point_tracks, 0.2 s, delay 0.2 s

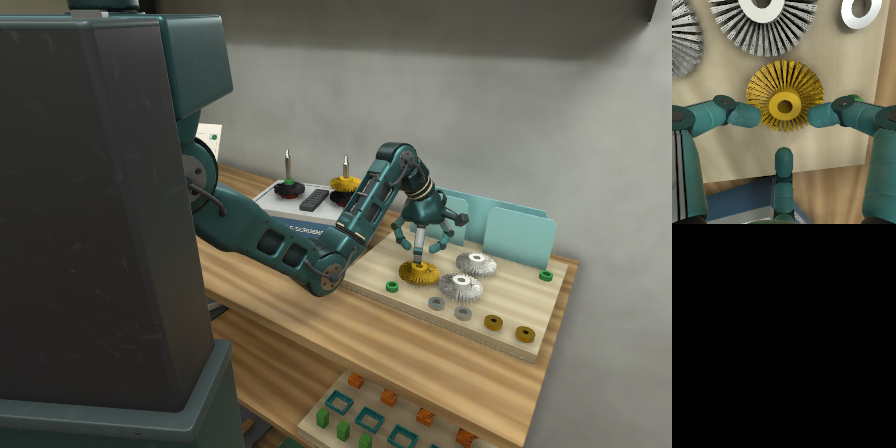R 189 70 939, 0 89 45, -97 12 -22, 47, tips 0 -32 136, 27 16 137, -27 16 137. Base. Camera 1366, 0 -89 -45
0: (423.0, 205.6, 0.885)
1: (431.6, 251.8, 0.947)
2: (404.4, 255.8, 0.932)
3: (0.000, -0.032, 0.136)
4: (0.027, 0.016, 0.137)
5: (-0.027, 0.016, 0.137)
base: (0.000, 0.000, 0.000)

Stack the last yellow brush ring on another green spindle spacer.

0: (424.7, 208.2, 0.882)
1: (433.5, 254.5, 0.944)
2: (406.1, 258.4, 0.929)
3: (0.000, -0.031, 0.137)
4: (0.028, 0.016, 0.137)
5: (-0.027, 0.015, 0.137)
